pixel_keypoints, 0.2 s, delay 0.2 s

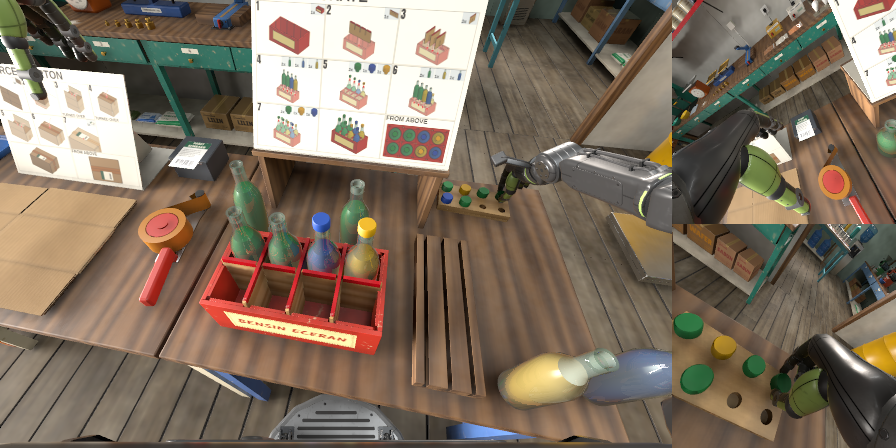R 450 -82 778, 0 62 79, 26 -76 60, 11, tips 15 29 124, 15 66 125, 7 44 69, -10 40 61, -21 40 55. L -386 -219 406, 0 62 78, 1 78 -62, 96, tips 15 12 123, 21 -106 124, 4 -106 125, -13 -107 122, -28 -104 102. Base. Head 0 52. Camera 600, 0 -62 -79

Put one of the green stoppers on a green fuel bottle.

R690394481667452488666444480t501512497i501489497m500500495r500501496l500501498 L149118500 E500500
